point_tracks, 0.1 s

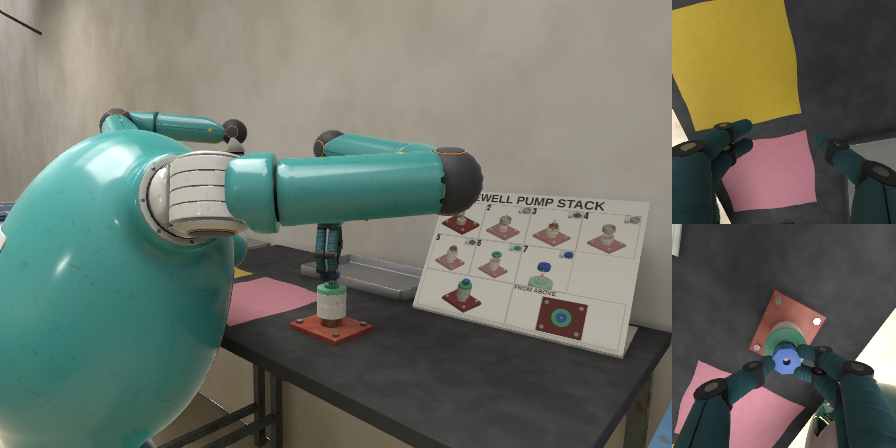R -9 89 938, -1 99 16, -24 16 -96, 19, tips 0 -17 144, 12 21 146, -12 17 146. L -283 -20 1338, -1 99 15, 85 -7 52, 68, tips 0 43 145, 12 -42 146, -12 -42 146. Base. Camera 356, 1 -99 -15
0: (331.1, 208.0, 0.918)
1: (332.9, 265.7, 0.957)
2: (327.9, 270.7, 0.919)
3: (0.000, -0.017, 0.144)
4: (0.012, 0.021, 0.146)
5: (-0.012, 0.017, 0.146)
10: (233.7, 173.2, 1.320)
11: (249.3, 215.0, 1.361)
12: (219.1, 216.9, 1.315)
13: (0.000, 0.043, 0.145)
14: (0.012, -0.042, 0.146)
15: (-0.012, -0.042, 0.146)
base: (0.000, 0.000, 0.000)

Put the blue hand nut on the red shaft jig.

0: (331.0, 211.1, 0.919)
1: (331.9, 269.6, 0.950)
2: (328.8, 272.7, 0.927)
3: (0.000, 0.013, 0.128)
4: (0.012, -0.006, 0.134)
5: (-0.012, -0.007, 0.135)
10: (233.6, 173.1, 1.320)
11: (249.3, 215.0, 1.361)
12: (218.9, 216.8, 1.315)
14: (0.012, -0.043, 0.146)
